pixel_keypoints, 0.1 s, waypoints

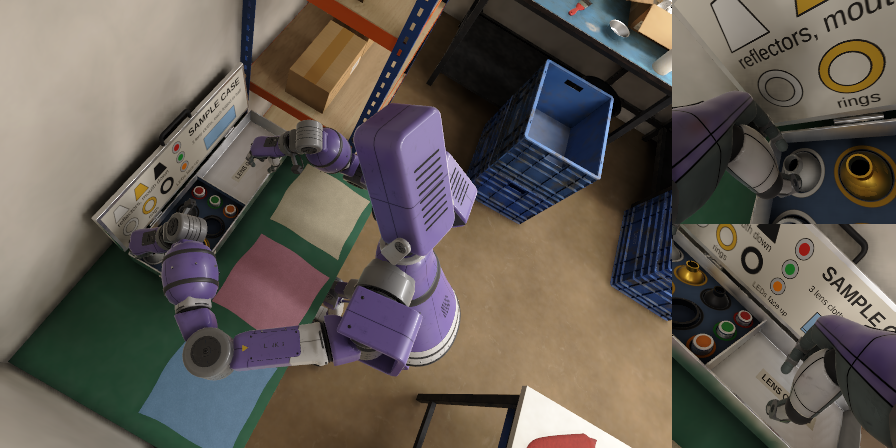R -217 -168 1167, -25 37 89, -94 -32 -12, 22, tips 15 21 124, 15 73 125, 6 44 74, -10 40 66. L -492 66 1067, -25 37 89, 97 6 25, 19, tips 15 -23 124, 15 -71 126, 6 -43 74, -10 -40 66. Base. Camera 1175, 25 -38 -89

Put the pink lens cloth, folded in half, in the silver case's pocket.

R429379500431416500419411501t500501500i500499500m500500500r500500500 L312508479326532480314533482t500500500i500500500m500500500r500500499 B500500500
